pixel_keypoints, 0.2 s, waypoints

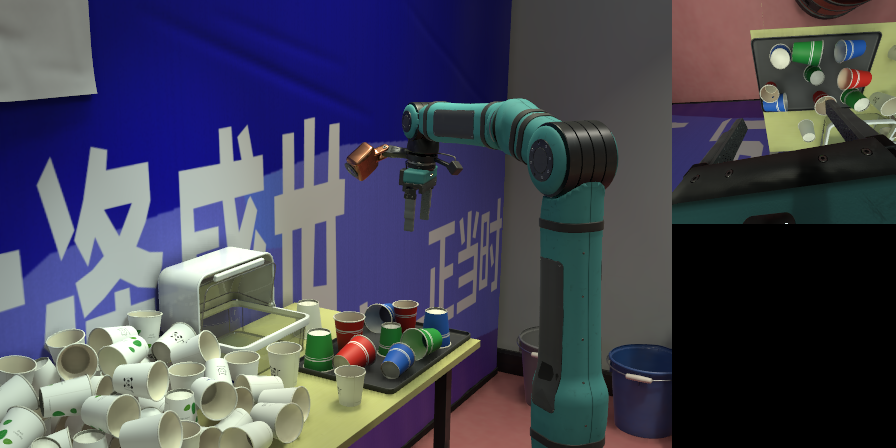R 183 -9 2014, -5 97 25, -37 21 -90, 110. Camera 1462, 0 -97 -23

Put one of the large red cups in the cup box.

R582422500587491500570509500
